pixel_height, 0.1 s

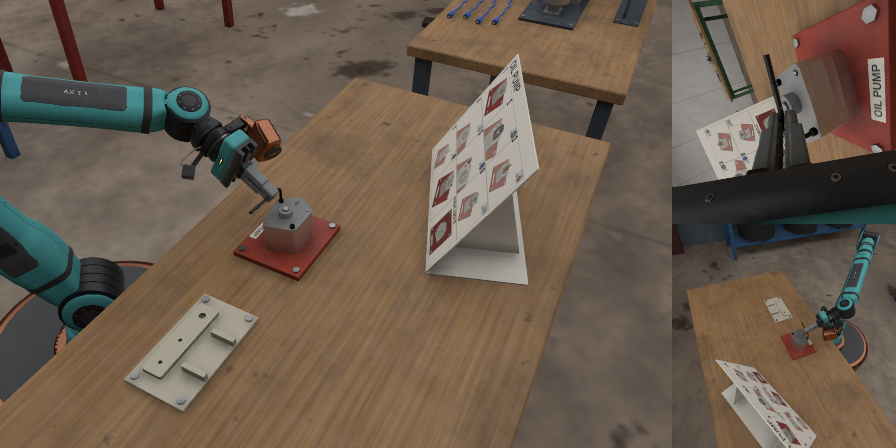R -122 703 890, 73 48 -49, -40 88 26, 5. Camera 815, 1 66 75, 100 -1 0

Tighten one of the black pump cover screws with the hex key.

R267191111500522500495
